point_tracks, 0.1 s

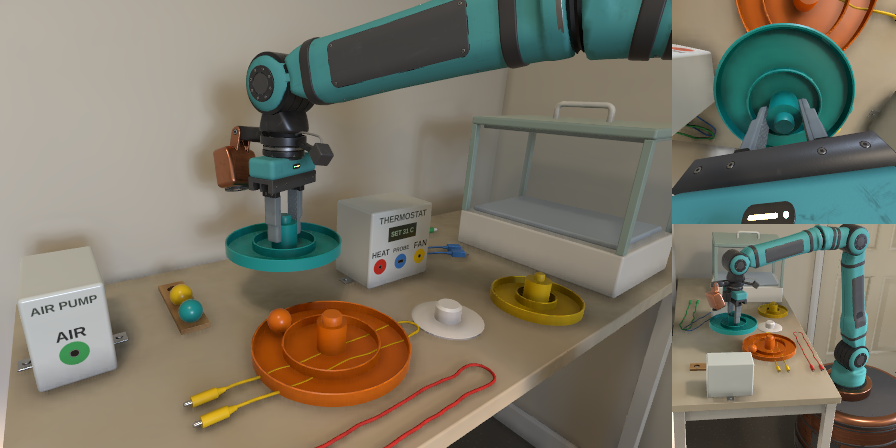R -83 10 658, -3 95 31, -51 25 -82, 41. Camera 349, 3 -95 -31
0: (282.8, 154.8, 0.621)
1: (294.8, 224.2, 0.683)
2: (271.6, 234.0, 0.633)

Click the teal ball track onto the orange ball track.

0: (287.5, 148.6, 0.603)
1: (292.6, 223.5, 0.648)
2: (283.8, 226.8, 0.632)
